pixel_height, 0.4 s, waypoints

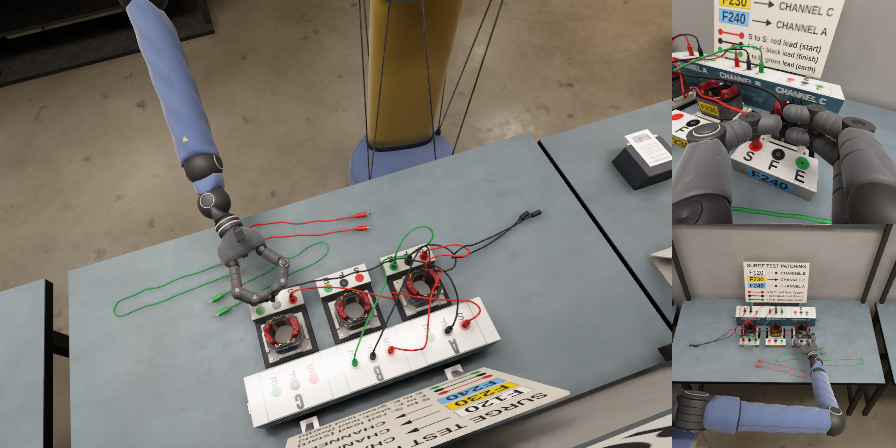R -186 887 283, 54 21 -81, -82 -8 -57, 2, tips 0 -14 159, 15 8 160, -15 13 160. Base. Camera 992, -4 89 46, 100 5 0

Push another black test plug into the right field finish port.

R272298088504506489498t500510494i500493496m500492496 B500500500
